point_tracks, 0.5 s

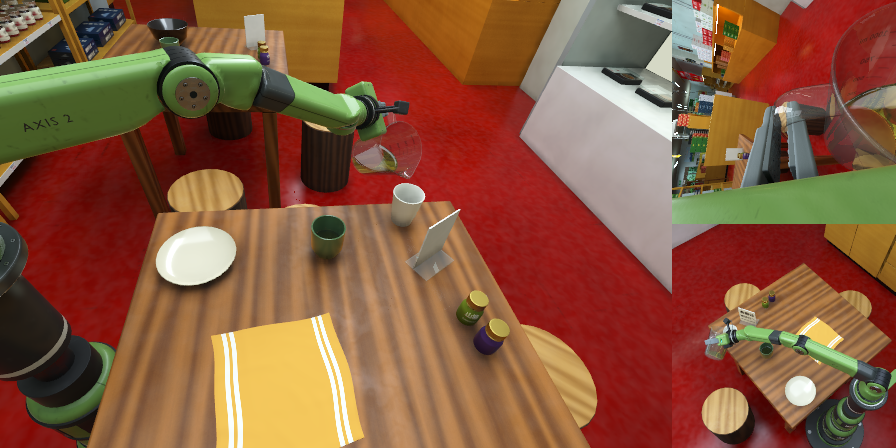R 113 -272 803, 43 -32 84, 33 93 18, 9. Camera 593, 8 -70 -71
0: (364.2, 111.1, 0.702)
1: (380.3, 102.9, 0.801)
2: (384.1, 115.1, 0.806)

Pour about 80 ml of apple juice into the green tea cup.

0: (368.3, 113.7, 0.703)
1: (385.1, 105.1, 0.800)
2: (387.3, 113.7, 0.805)
